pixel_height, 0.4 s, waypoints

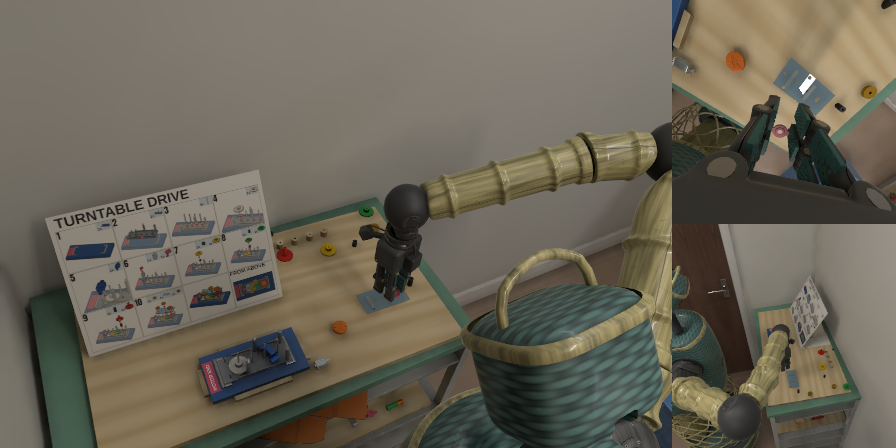R 190 926 739, 1 100 1, 70 -1 72, 23. Camera 1059, 6 71 70, 100 -8 0

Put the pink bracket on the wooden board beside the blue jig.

R326307131499447501490
